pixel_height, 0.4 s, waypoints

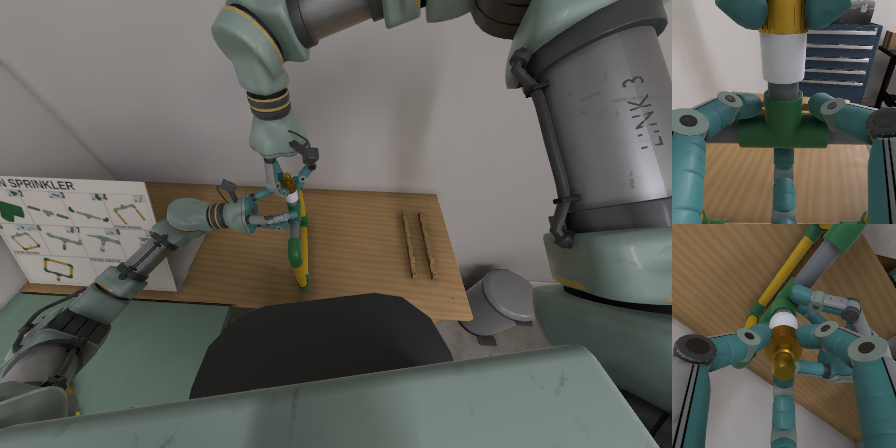R -97 318 343, 0 100 0, -98 0 -22, 22, tips 0 -19 146, 16 9 146, -17 10 146. L -101 400 343, 99 -1 10, 9 -50 -86, 43, tips 0 30 147, 25 -14 147, -25 -15 147. Base. Head -7 53. Camera 603, 0 80 60, 100 0 0

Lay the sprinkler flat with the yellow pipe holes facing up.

R288183286500499501486t500523488i475483482m526483482 L292209203500502499489t500494499i494503499m504503500 B500500500 E500500
